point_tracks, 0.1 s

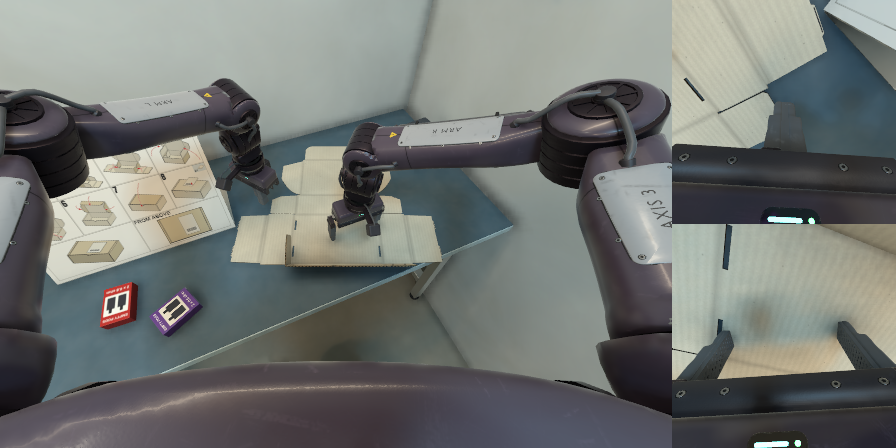R 47 11 713, -3 49 87, -93 31 -21, 110. L -198 -68 733, 1 56 83, -85 -44 30, 0. Base. Head 0 56. Camera 1414, 0 -56 -83
0: (357.2, 201.8, 0.608)
1: (374.6, 219.6, 0.726)
2: (329.8, 235.2, 0.699)
10: (250.4, 165.8, 0.634)
11: (259.4, 196.7, 0.736)
12: (265.0, 199.7, 0.730)
base: (0.000, 0.000, 0.000)
head: (-0.001, 0.979)

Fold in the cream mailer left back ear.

0: (356.8, 204.9, 0.617)
1: (374.0, 221.8, 0.735)
2: (329.7, 237.3, 0.708)
10: (250.9, 168.6, 0.648)
11: (259.1, 198.5, 0.750)
12: (264.8, 201.4, 0.745)
